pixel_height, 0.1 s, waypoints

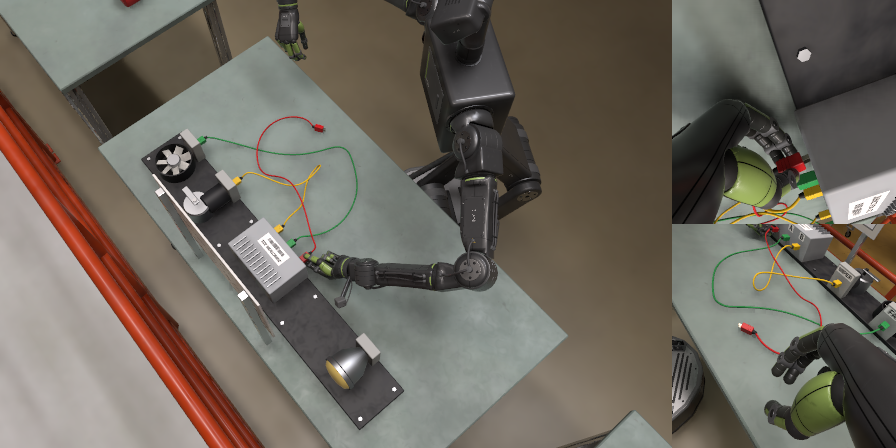R -161 1625 1322, 30 95 -10, -30 0 -96, 25, tips 15 27 124, 24 66 125, 6 67 125, -10 40 66, -21 39 60. L -141 1730 665, -86 6 51, -7 -100 -2, 8, tips 15 -36 123, 23 -60 125, 6 -59 124, -10 -43 56, -22 -42 51. Base. Camera 1787, -3 91 41, 100 3 0

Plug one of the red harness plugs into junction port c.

R302050161500500500501t500500500m500500500r500501499l500500500 L304259059499500502492t503476490i499513495m500511495r500500499l501501501 B500500500
